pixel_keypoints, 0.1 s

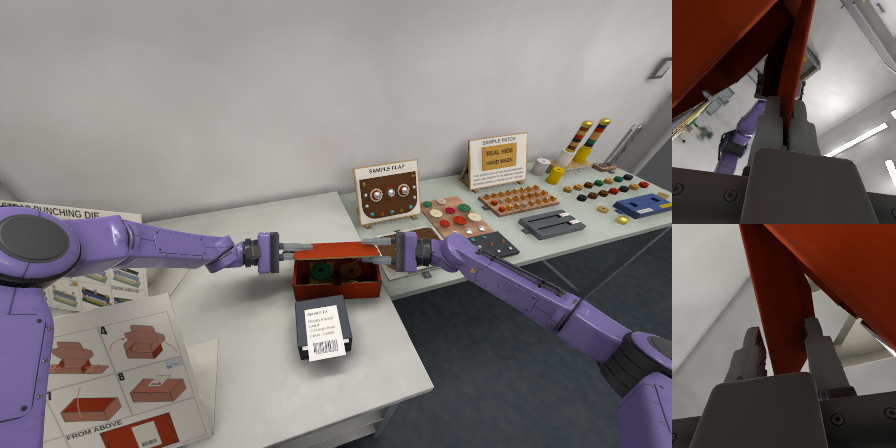R 80 68 664, -97 -1 24, 1 100 7, 35. L -73 69 661, 96 -1 28, 2 -100 -8, 8. Base. Head -2 42. Camera 631, 0 -74 -67

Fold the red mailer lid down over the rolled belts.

R592539499543524500543550499 L423539501471532501471544500 B500500500
